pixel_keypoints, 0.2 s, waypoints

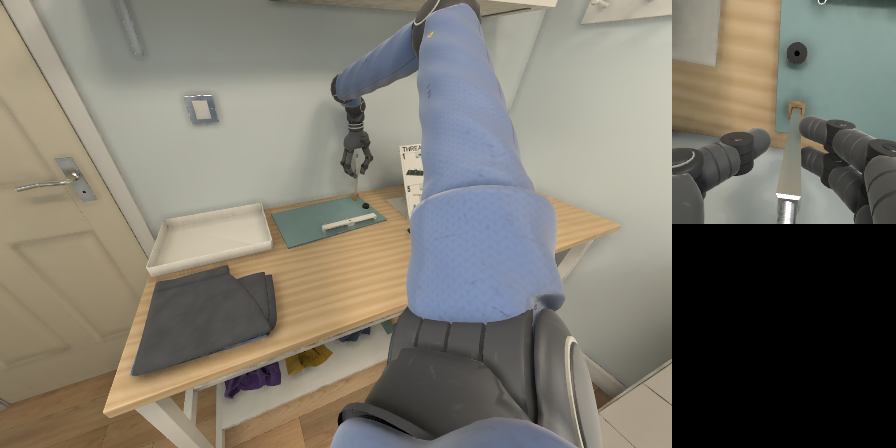R 96 -230 1066, 9 81 58, -89 32 -31, 24, tips 0 -24 175, 15 22 177, -15 24 178. Base. Head -52 33. Camera 1324, 0 -83 -55

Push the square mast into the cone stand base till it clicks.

R520387510524425507517427511t500507499i500495499m500495499 B500500500 E501500
